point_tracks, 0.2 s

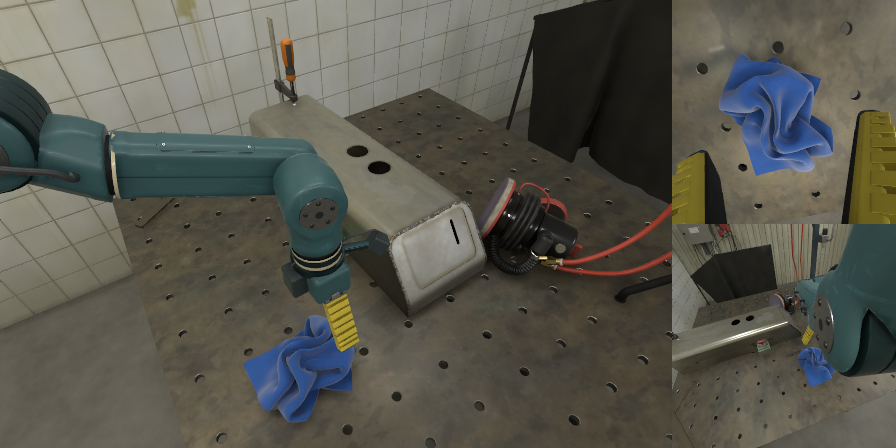R -16 138 598, 5 73 69, 53 56 -63, 92. Base. Camera 1521, -5 -72 -69
0: (317.7, 261.9, 0.515)
1: (306.2, 289.3, 0.633)
2: (344.2, 342.1, 0.562)
base: (0.000, 0.000, 0.000)

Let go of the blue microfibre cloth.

done
